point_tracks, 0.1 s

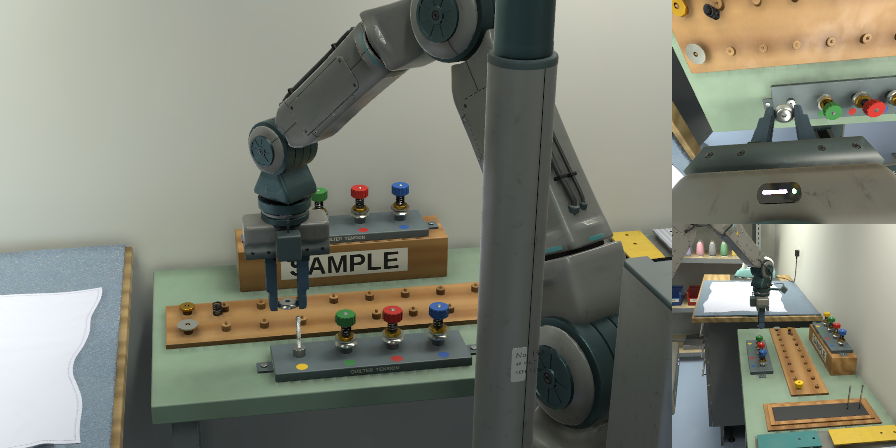R -66 102 1519, 1 92 40, 99 -7 13, 28. Base. Camera 791, -2 -92 -40
0: (284.2, 216.9, 1.471)
1: (269.1, 299.5, 1.516)
2: (304.1, 296.9, 1.522)
base: (0.000, 0.000, 0.000)

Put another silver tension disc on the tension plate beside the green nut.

0: (293.9, 222.9, 1.464)
1: (282.2, 305.6, 1.509)
2: (310.0, 303.4, 1.514)
